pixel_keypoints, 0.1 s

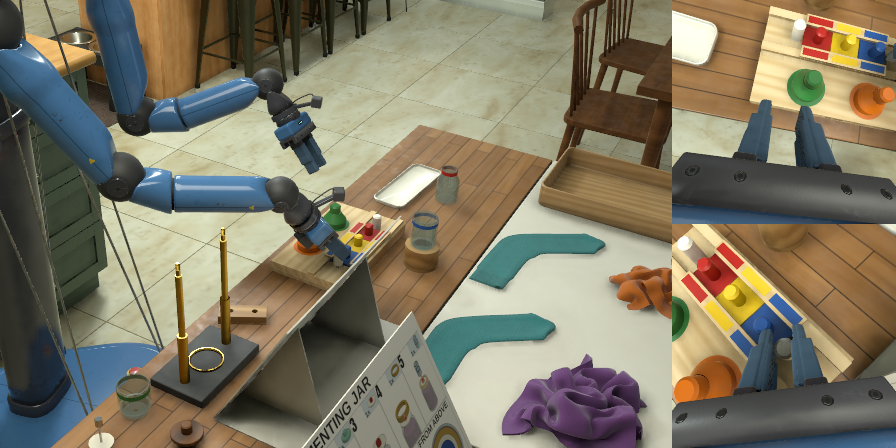R 9 57 1910, 55 52 66, 44 49 -75, 20. L -48 -142 2084, 51 84 21, -45 46 -77, 28. Base. Camera 1133, 4 -85 -53

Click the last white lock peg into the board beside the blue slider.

R474506505501544501505551509 L456348500476419501486407501 B500500500
